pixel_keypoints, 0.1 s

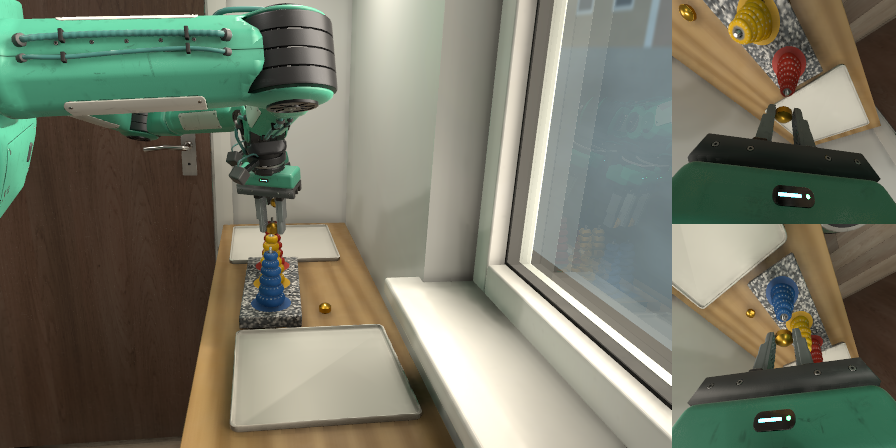R -122 4 1064, 2 88 48, -97 -10 23, 25. L -141 -55 1254, 16 86 48, -76 -21 62, 25. Base. Camera 516, 2 -95 -30

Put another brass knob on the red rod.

R430419498444505499426503498 L424391498431462496441466501 B500500500
